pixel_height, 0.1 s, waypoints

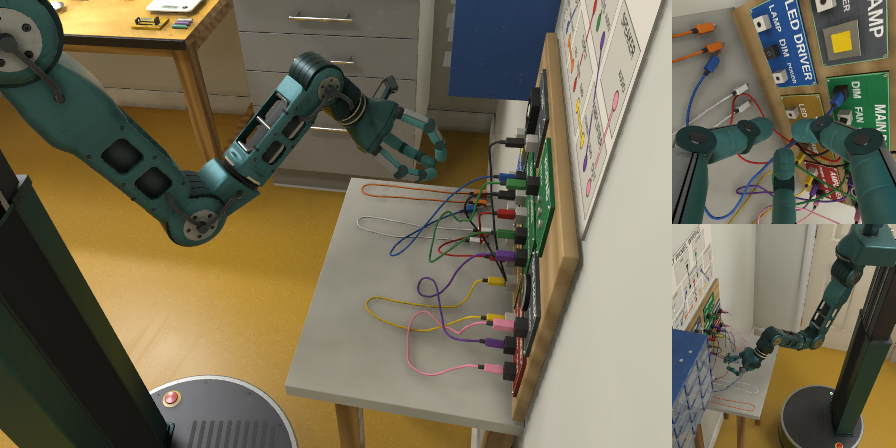R 121 588 746, 81 54 -23, 16 -58 -80, 20, tips 0 -19 152, 14 8 151, -17 10 152. Camera 746, -4 69 72, 100 6 0

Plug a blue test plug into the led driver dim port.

R429184074520490496502t500500500i502501500m501499500
